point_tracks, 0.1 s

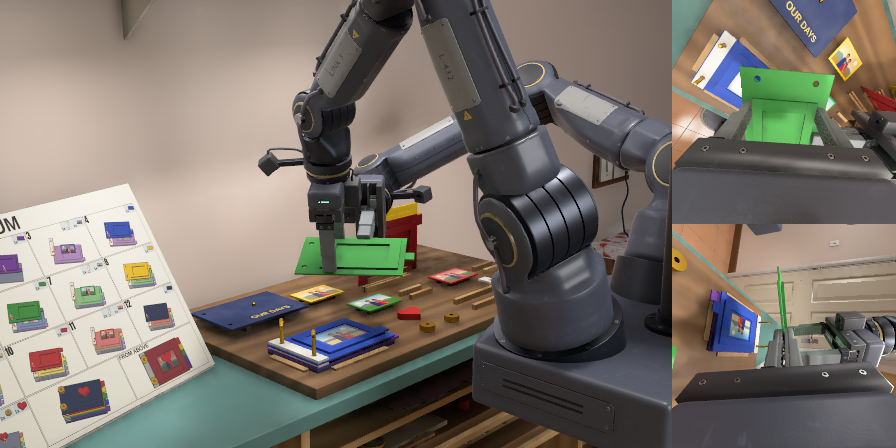R 45 22 1408, -13 47 -88, -6 -88 -46, 2. L -4 36 1358, 6 88 47, 13 -47 87, 83. Base. Camera 519, -2 -97 -24
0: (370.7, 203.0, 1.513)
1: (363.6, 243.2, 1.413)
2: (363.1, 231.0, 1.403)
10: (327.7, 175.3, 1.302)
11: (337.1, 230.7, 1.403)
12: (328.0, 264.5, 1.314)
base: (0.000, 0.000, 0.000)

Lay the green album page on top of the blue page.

0: (370.7, 203.0, 1.513)
1: (363.8, 248.1, 1.417)
2: (362.8, 225.7, 1.398)
10: (327.7, 175.3, 1.302)
11: (336.8, 232.2, 1.399)
12: (328.6, 262.7, 1.318)
